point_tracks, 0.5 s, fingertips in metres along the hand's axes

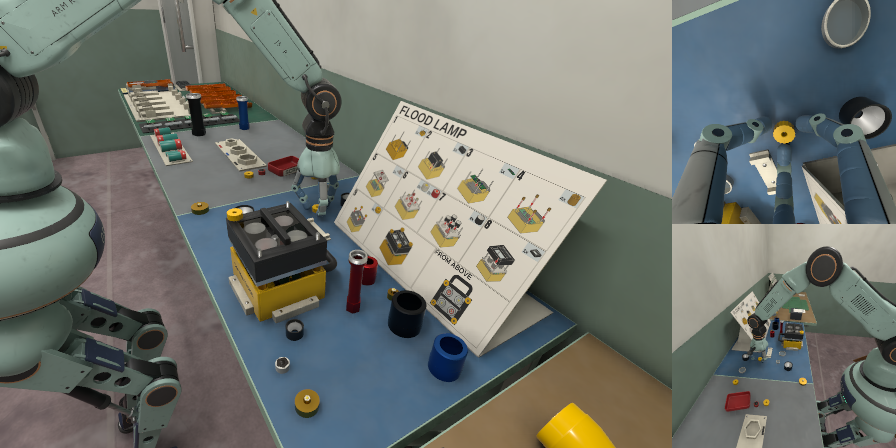R -44 -42 891, -5 84 53, 97 18 -19, 33, tips 0 -24 146, 22 12 146, -22 13 146. Base. Camera 459, 5 -84 -53
0: (317.9, 158.3, 0.827)
1: (305.9, 203.4, 0.896)
2: (327.2, 207.2, 0.886)
3 thumb: (0.000, -0.024, 0.146)
4 index: (0.022, 0.012, 0.146)
5 middle: (-0.022, 0.013, 0.146)
base: (0.000, 0.000, 0.000)

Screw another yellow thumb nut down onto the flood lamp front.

0: (317.9, 158.2, 0.827)
1: (311.2, 204.2, 0.893)
2: (321.8, 206.1, 0.888)
3 thumb: (0.000, -0.016, 0.147)
4 index: (0.014, 0.008, 0.146)
5 middle: (-0.013, 0.007, 0.147)
